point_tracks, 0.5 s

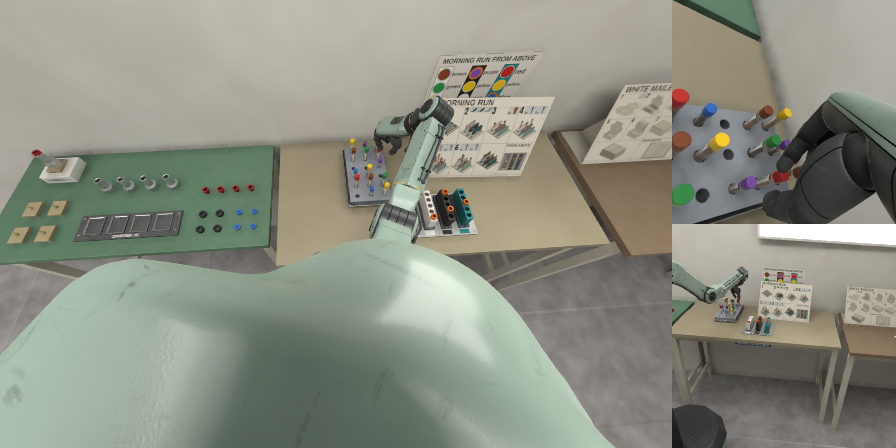R 187 -280 910, 11 30 95, -79 -55 27, 12, tips 19 34 149, 21 78 150, 8 52 90, -13 49 79. Base. Camera 853, 0 -43 -90
0: (388.5, 125.6, 0.797)
1: (389.0, 149.6, 0.906)
2: (381.7, 145.6, 0.915)
3: (0.019, 0.034, 0.149)
4: (0.021, 0.078, 0.150)
5: (0.008, 0.052, 0.090)
6: (-0.013, 0.049, 0.079)
base: (0.000, 0.000, 0.000)

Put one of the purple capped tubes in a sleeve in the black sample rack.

0: (384.8, 127.1, 0.810)
1: (385.4, 150.6, 0.920)
2: (378.4, 146.6, 0.928)
3: (0.019, 0.035, 0.149)
5: (0.007, 0.053, 0.089)
6: (-0.013, 0.049, 0.080)
